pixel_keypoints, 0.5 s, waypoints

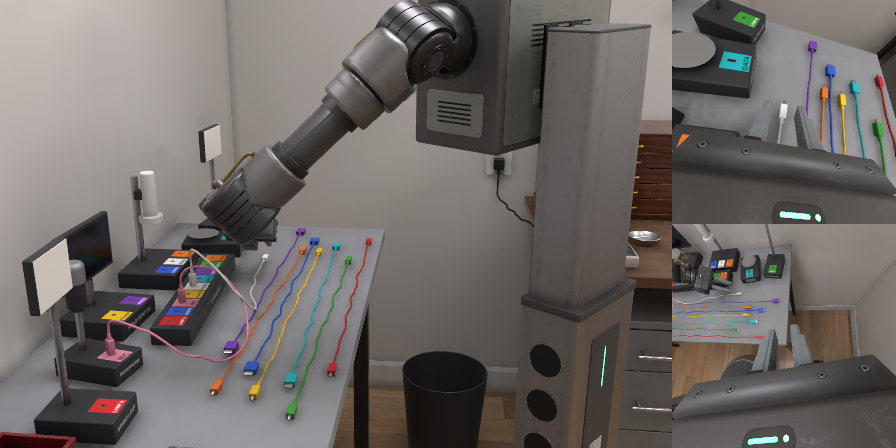R 175 -331 1920, -69 70 17, -8 -31 95, 20. L -175 38 1731, 11 30 95, 99 2 -12, 32. Base. Camera 625, -2 -95 -31

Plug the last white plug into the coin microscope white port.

R600254500568307500566304500 L417522519436544518419543518 B500500500
